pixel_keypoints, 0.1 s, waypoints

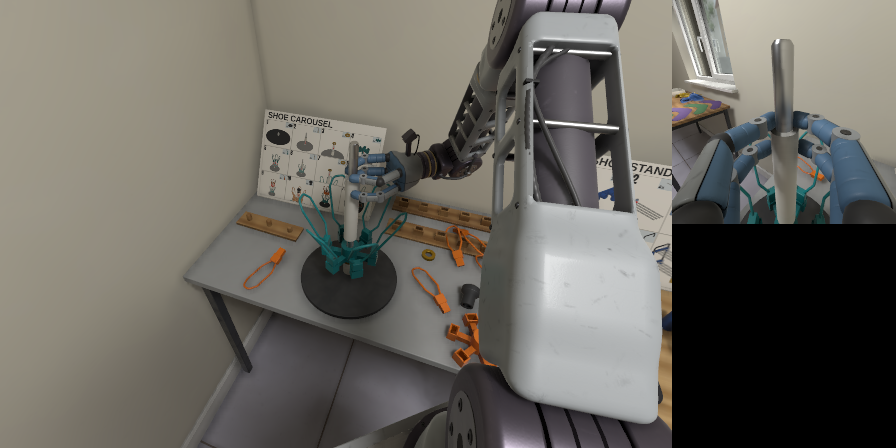R 37 -91 677, -96 24 -15, -28 -67 69, 10, tips 18 -12 145, 18 14 145, -18 21 145, -18 -20 145. Base. Head -19 44. Camera 698, 0 -72 -69

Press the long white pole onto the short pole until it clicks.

R567428520518451527514443517t500533479i500452463m500451467r500548467 B500500500 E498500
